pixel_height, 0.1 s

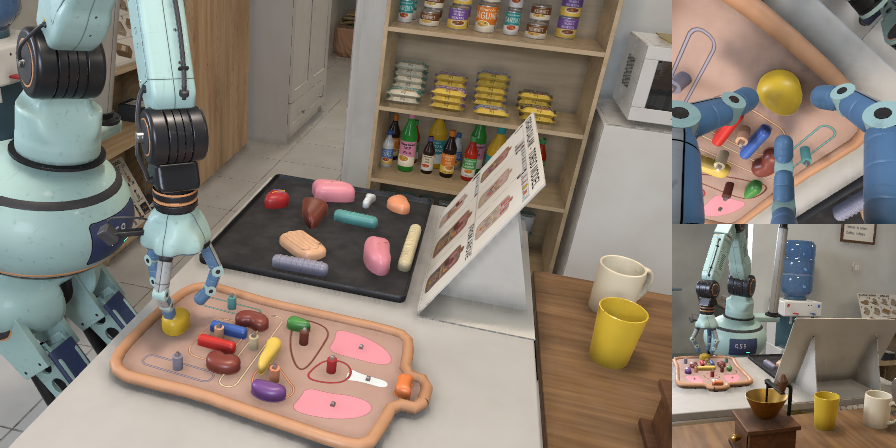R -190 521 799, 0 100 1, 16 -1 99, 48, tips 0 -32 146, 29 16 147, -27 15 146. Base. Camera 582, 4 43 90, 100 -8 0

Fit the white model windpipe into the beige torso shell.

R193278078501490500488t500504499i491495497m507496498 B500500500
